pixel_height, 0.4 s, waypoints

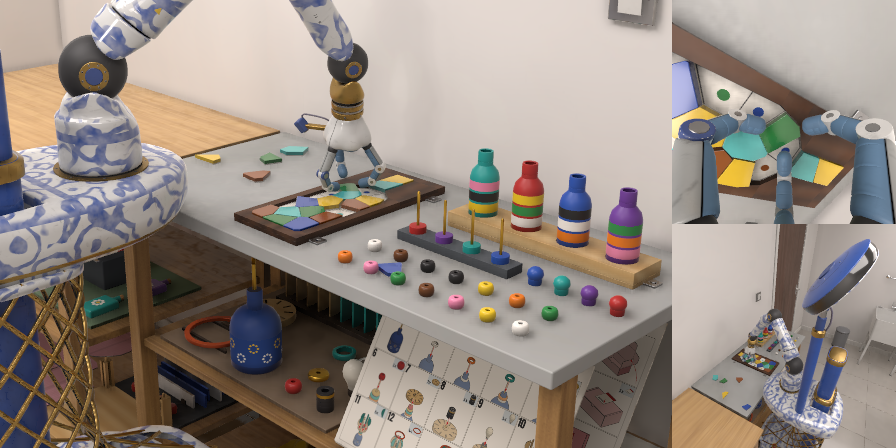R 20 686 1964, 0 98 17, 72 -12 69, 45, tips 0 -30 133, 26 15 133, -26 15 133. Base. Camera 708, 0 36 93, 100 0 0

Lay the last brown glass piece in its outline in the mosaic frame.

R277167030483500500501t500500500i500500500m500500500
